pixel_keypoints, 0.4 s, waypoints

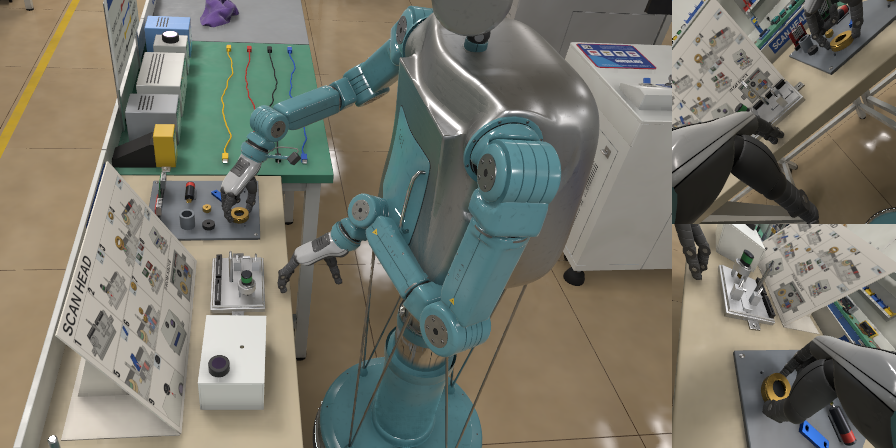R -228 -26 1483, -9 76 64, -68 42 -60, 25, tips 15 18 125, 16 72 125, 6 44 67. L -53 122 1346, -8 76 64, 98 -6 18, 96, tips 15 12 123, 21 -106 124, 4 -106 126. Base. Camera 1775, 9 -76 -64

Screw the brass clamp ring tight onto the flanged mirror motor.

R402390465408452464397460469t501510498i501490498m500500497 L477522500501581500447587501t500500500m500499500 B500500500
